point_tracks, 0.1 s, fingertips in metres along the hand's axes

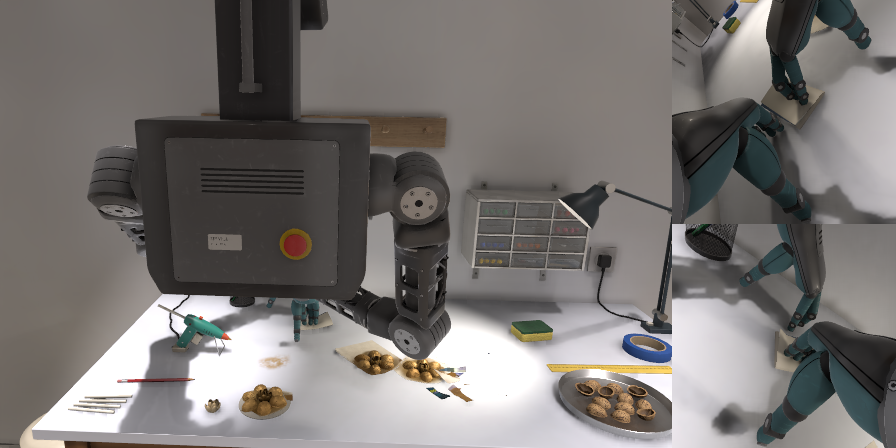R -95 292 1344, -3 98 19, 16 -18 97, 96, tips 15 -11 123, 21 103 125, 3 106 124, -12 106 121. L -147 257 1466, -14 92 36, -97 -19 12, 96, tips 15 11 123, 21 -104 125, 4 -105 125, -13 -105 121. Base. Camera 1395, 2 -97 -25
0: (301.6, 286.7, 1.321)
1: (296.0, 336.5, 1.288)
2: (305.7, 320.0, 1.400)
3 thumb: (0.015, -0.011, 0.123)
4 index: (0.021, 0.103, 0.125)
5 middle: (0.003, 0.106, 0.124)
6 ring: (-0.012, 0.106, 0.121)
10: (290.8, 272.4, 1.422)
11: (268.4, 303.4, 1.473)
12: (305.1, 311.5, 1.459)
13 thumb: (0.015, 0.011, 0.123)
14 index: (0.021, -0.104, 0.125)
15 middle: (0.004, -0.105, 0.125)
16 ring: (-0.013, -0.105, 0.121)
base: (0.000, 0.000, 0.000)

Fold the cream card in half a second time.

0: (302.3, 287.3, 1.323)
1: (296.2, 336.8, 1.280)
2: (305.8, 322.9, 1.394)
4 index: (0.022, 0.107, 0.124)
5 middle: (0.005, 0.104, 0.127)
10: (290.6, 272.7, 1.421)
11: (268.2, 303.6, 1.471)
12: (304.9, 311.7, 1.457)
13 thumb: (0.015, 0.010, 0.124)
14 index: (0.021, -0.105, 0.124)
15 middle: (0.003, -0.104, 0.126)
